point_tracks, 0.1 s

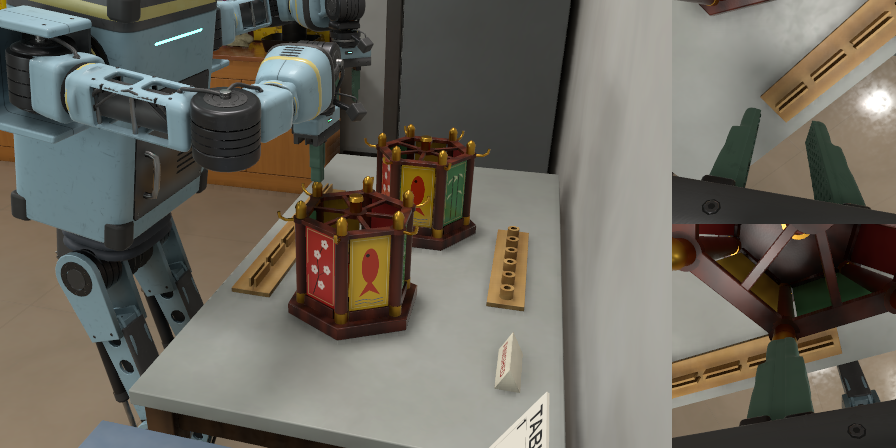R -34 -92 1287, -1 91 42, -35 39 -85, 0. L 22 -300 1631, 1 91 42, -95 14 -28, 36. Base. Camera 690, 0 -91 -42
0: (316.3, 110.4, 1.237)
1: (318.6, 171.7, 1.296)
2: (314.6, 175.2, 1.279)
10: (344.3, 43.9, 1.581)
11: (333.3, 96.7, 1.623)
12: (355.7, 94.6, 1.639)
base: (0.000, 0.000, 0.000)

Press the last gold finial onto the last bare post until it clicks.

0: (316.4, 117.3, 1.242)
1: (318.6, 178.0, 1.301)
2: (314.6, 181.6, 1.283)
10: (344.4, 44.1, 1.581)
11: (333.4, 96.9, 1.623)
12: (355.8, 94.8, 1.639)
